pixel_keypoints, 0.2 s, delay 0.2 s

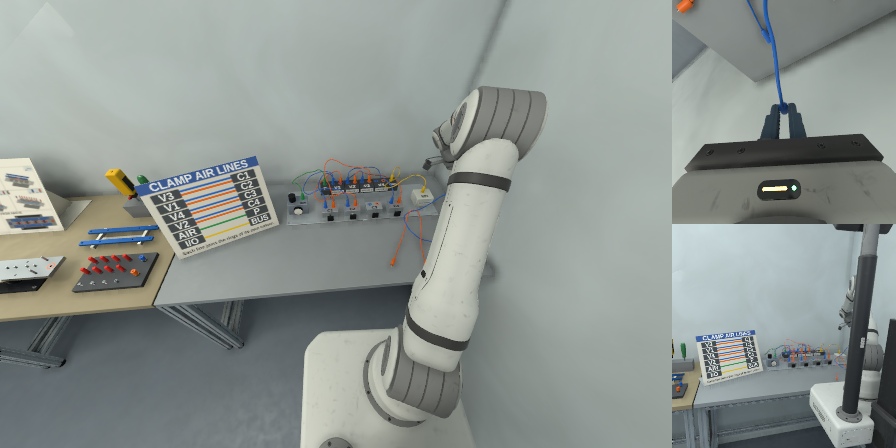R 449 -107 771, 53 69 49, 36 -71 60, 12. Base. Camera 755, 0 -65 -76

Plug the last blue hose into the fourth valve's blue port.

R636366363640423385641417378
